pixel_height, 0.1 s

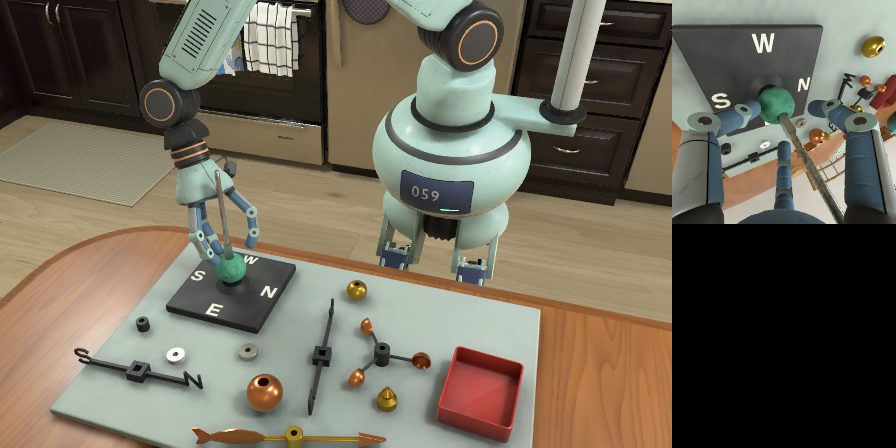R -188 613 778, 30 89 -36, 58 -47 -67, 61, tips 0 -39 147, 34 20 147, -33 19 147. Base. Camera 720, 0 59 81, 100 1 0

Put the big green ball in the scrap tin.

R228259079500500501490t500506500i495497500m505497500
